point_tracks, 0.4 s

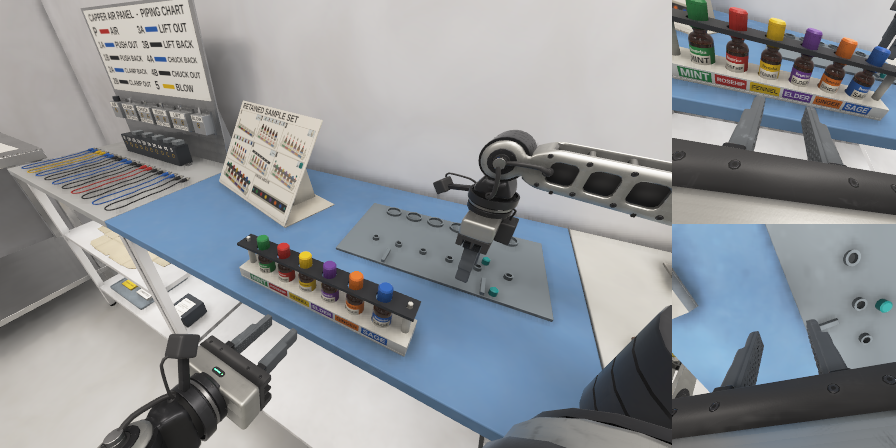R 242 77 497, 0 84 55, 62 -43 66, 48. L -93 169 428, 50 -32 80, 86 28 -43, 41. Base. Camera 422, 0 -84 -55
0: (487.0, 208.4, 0.432)
1: (461.0, 275.2, 0.475)
2: (471.9, 255.4, 0.520)
10: (210.0, 392.5, 0.332)
11: (291.5, 338.9, 0.415)
12: (261.9, 321.6, 0.441)
base: (0.000, 0.000, 0.000)

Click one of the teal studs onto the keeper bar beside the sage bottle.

0: (522.3, 224.3, 0.450)
1: (493.3, 286.9, 0.494)
2: (502.6, 267.4, 0.537)
10: (210.5, 392.5, 0.332)
11: (291.7, 338.9, 0.415)
12: (262.1, 321.6, 0.441)
